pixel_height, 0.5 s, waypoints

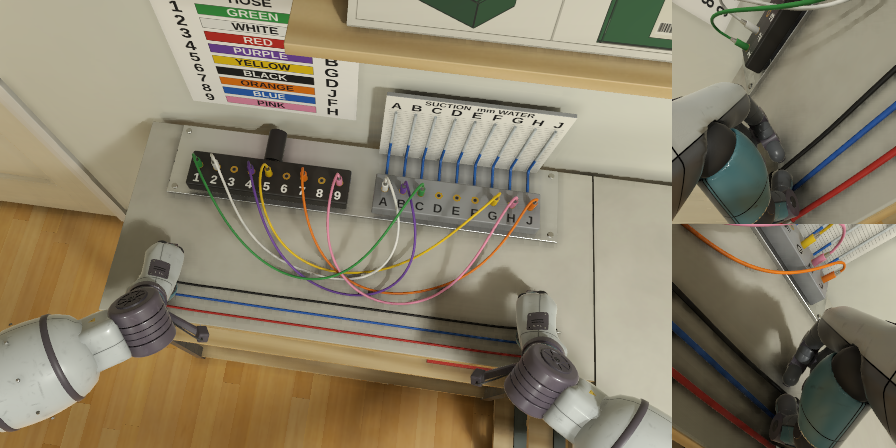R 374 1092 190, 38 92 -2, 11 -2 99, 2, tips 24 42 133, 27 75 135, 9 54 93. L -353 1091 289, -37 93 5, -12 1 -99, 3, tips 24 -42 133, 27 -75 135, 9 -55 92. Base. Camera 1094, -1 94 35, 100 1 0

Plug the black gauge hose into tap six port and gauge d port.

R536328001500500500498t500505500i500495500m500500500 L159278001500500500497t500496500i501505500m500500500 B500500500
